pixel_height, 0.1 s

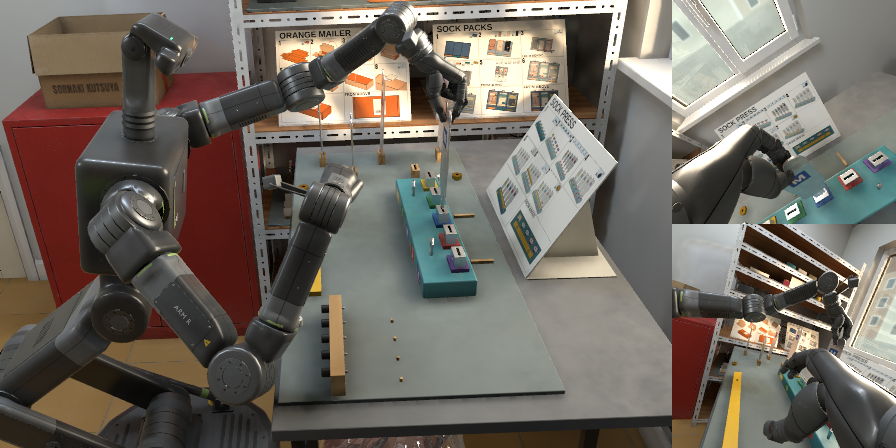R -40 591 1168, -15 77 62, 38 -54 75, 70, tips 15 4 124, 24 89 125, 6 89 125, -10 40 66, -22 39 60. L 219 501 1363, 1 99 -15, -100 1 1, 0, tips 15 -39 124, 23 -54 125, 7 -53 125, -10 -40 58, -21 -39 54. Base. Camera 807, -2 48 87, 100 4 0

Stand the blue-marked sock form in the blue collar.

R326199216500500500501t500500500i500500500m500500500r500500500l500500500 L446116303500500500501t502485494i498506497m499507496r500501500l501500500 B500500500
